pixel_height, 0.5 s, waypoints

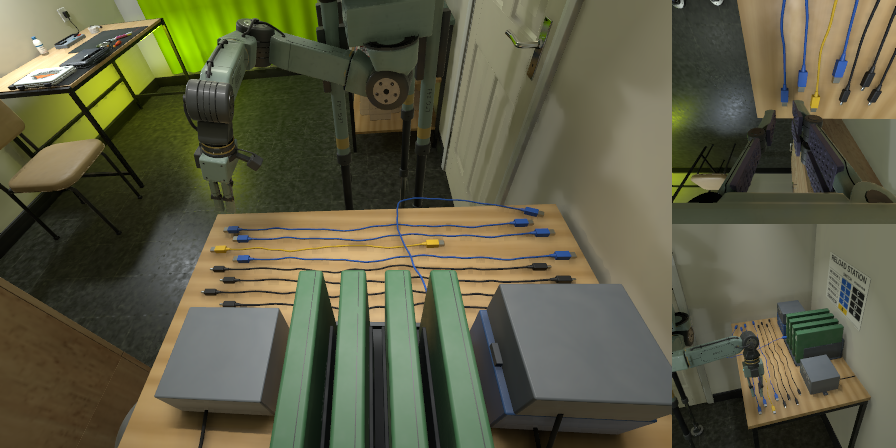R -311 484 535, -25 97 1, -6 0 -100, 21. Camera 592, -8 74 67, 99 11 0

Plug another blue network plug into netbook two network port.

R236224023501501500500
